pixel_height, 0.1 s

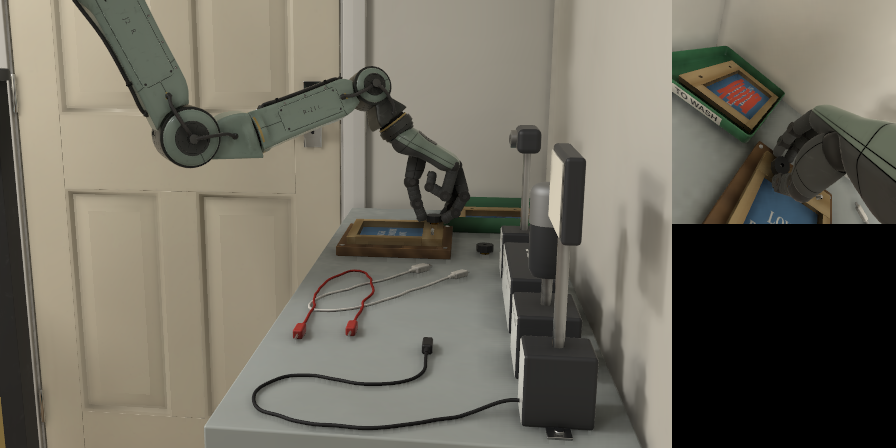R 182 319 1536, 0 100 1, 99 0 -11, 24, tips 15 34 149, 33 76 150, 9 79 150, -14 52 67. Base. Camera 373, 0 22 98, 100 1 0

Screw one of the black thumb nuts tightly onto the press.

R433207062500500500517t503489500i498511500m500510500r500498506 B500500500
